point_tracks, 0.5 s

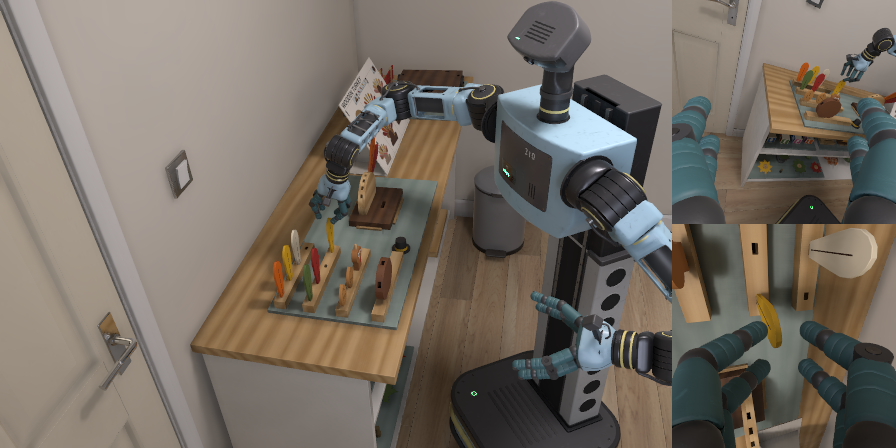R -22 -31 1681, -17 68 71, -95 -30 6, 25, tips 19 -20 131, 19 20 131, -19 21 131, -19 -20 131. L 339 192 1056, -81 -4 59, 38 -80 46, 112, tips 19 66 131, 19 -66 131, -19 -66 131, -19 66 131. Base. Camera 1125, -10 -81 -58
0: (334.6, 179.9, 1.596)
1: (334.9, 214.4, 1.680)
2: (319.5, 209.4, 1.683)
3: (0.019, -0.020, 0.131)
4: (0.019, 0.020, 0.131)
5: (-0.019, 0.021, 0.131)
6: (-0.019, -0.020, 0.131)
10: (605.4, 345.4, 0.985)
11: (539.7, 301.3, 1.086)
12: (522.1, 369.1, 1.026)
13: (0.019, 0.066, 0.131)
14: (0.019, -0.066, 0.131)
15: (-0.019, -0.066, 0.131)
16: (-0.019, 0.066, 0.131)
base: (0.000, 0.000, 0.000)

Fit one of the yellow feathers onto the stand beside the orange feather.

0: (336.4, 194.9, 1.623)
1: (333.5, 227.0, 1.708)
2: (324.7, 224.2, 1.709)
3: (0.019, -0.010, 0.131)
4: (0.019, 0.011, 0.131)
5: (-0.019, 0.009, 0.131)
6: (-0.019, -0.011, 0.131)
10: (605.5, 345.5, 0.985)
11: (539.8, 301.3, 1.086)
12: (522.2, 369.1, 1.026)
